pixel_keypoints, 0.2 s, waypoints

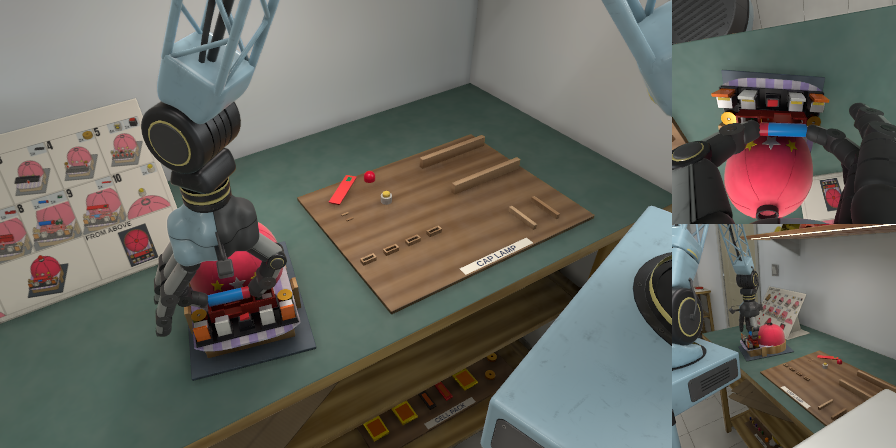R -157 102 765, 1 76 64, -96 19 -21, 56, tips 0 -42 167, 30 94 176, 0 38 167, -30 95 176. Camera 656, -6 -76 -64

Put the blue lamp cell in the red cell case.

R380518503413601502372615507t500508498i500500500m500489497r500500500
